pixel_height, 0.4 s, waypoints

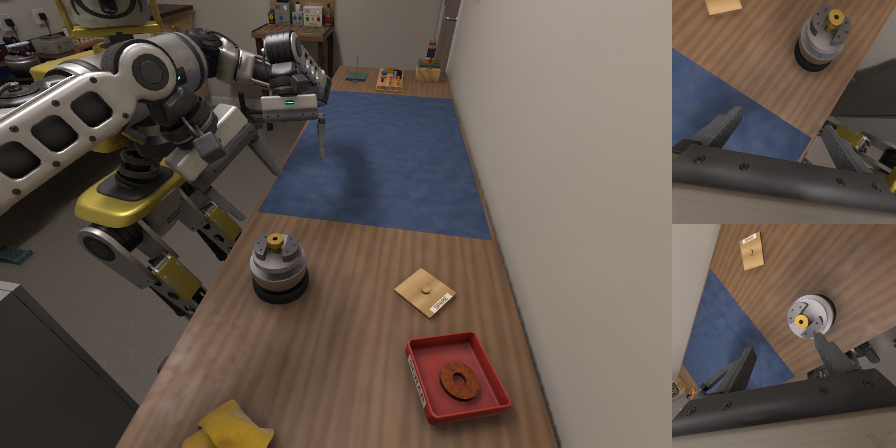R -121 290 414, 44 88 19, -58 44 -68, 81. L -84 342 619, 9 90 -43, -98 0 -20, 110. Base. Camera 502, 1 65 76, 100 -1 0

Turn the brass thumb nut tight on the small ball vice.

done
